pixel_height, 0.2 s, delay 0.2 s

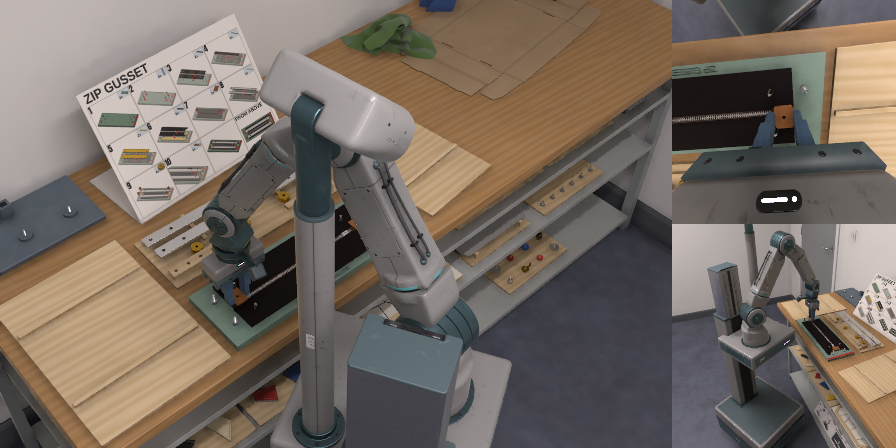R -186 1326 1092, -1 100 1, -75 0 -66, 25. Base. Camera 1379, 0 72 69, 100 0 0

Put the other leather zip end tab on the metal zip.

R236295047500500500494 B500500500
